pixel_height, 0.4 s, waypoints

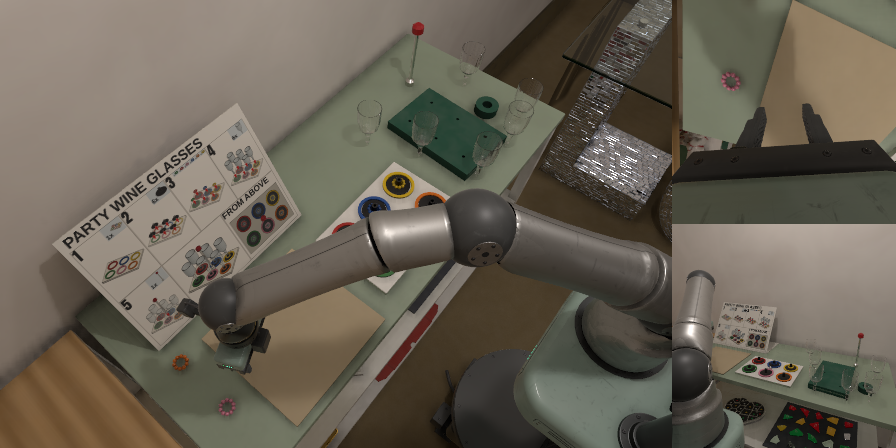R -160 890 277, 0 100 0, 25 0 97, 46. Camera 976, -1 85 53, 100 1 0

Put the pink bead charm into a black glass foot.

R224395057500494500500
